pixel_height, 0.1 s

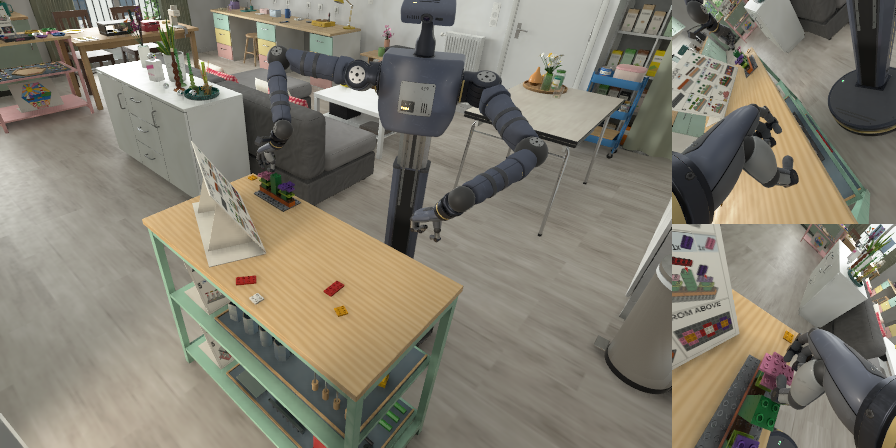R -265 787 1500, 0 100 -7, -71 5 71, 12, tips 17 27 107, 18 64 108, 6 43 74, -10 40 66, -21 39 59. L 304 780 1060, 0 100 0, 68 0 -73, 24, tips 17 -19 107, 16 -74 108, 6 -43 74, -10 -40 66, -21 -39 59. Base. Camera 893, 1 57 82, 100 -3 0

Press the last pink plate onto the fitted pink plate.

R265170106507467501496t500502500i500495500m500500500r500500500l500500500 L423235112500500500501t500500500i500500500m499499499r500500500l501500500 B500500500
